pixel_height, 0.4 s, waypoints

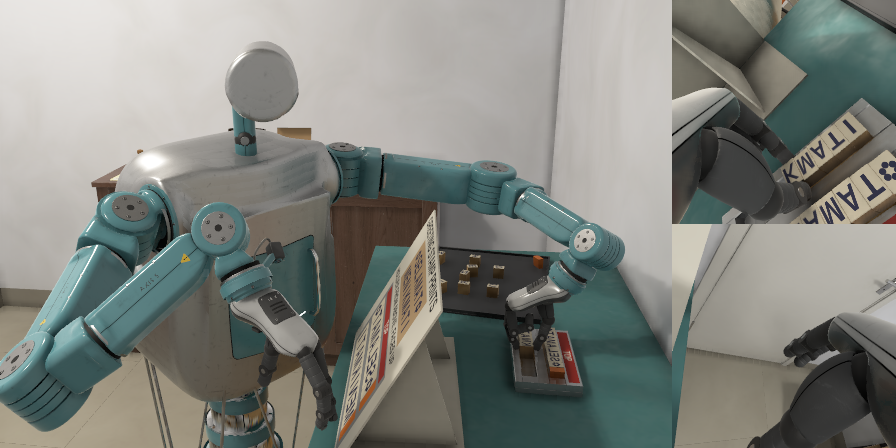R -65 473 732, 0 100 0, 71 0 -71, 96, tips 15 -12 123, 21 106 124, 4 106 125. L 328 611 1098, 1 100 0, 98 -1 -19, 10, tips 15 -29 124, 16 -63 125, 7 -45 63. Base. Camera 650, -1 32 95, 100 3 0

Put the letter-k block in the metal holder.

R294394176500500500500 L525342039500500500504t500502500i500498500m500500500 B500500500
